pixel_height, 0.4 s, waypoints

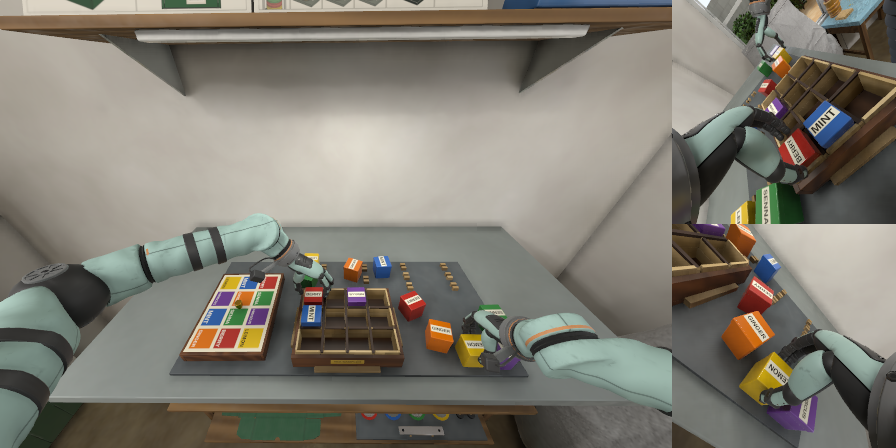R 290 478 251, 1 100 0, 4 0 100, 43, tips 13 8 105, 20 63 105, 5 63 106. L -62 458 373, 1 100 1, -100 1 2, 49, tips 13 -9 104, 20 -70 106, 6 -70 106. Base. Camera 537, 0 56 83, 100 1 0

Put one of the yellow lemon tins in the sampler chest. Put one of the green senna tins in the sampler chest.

R476338077500500500483t501513499i499493499m500493498 L307272091499520501510t500505500i500495500m500495500 B500500500
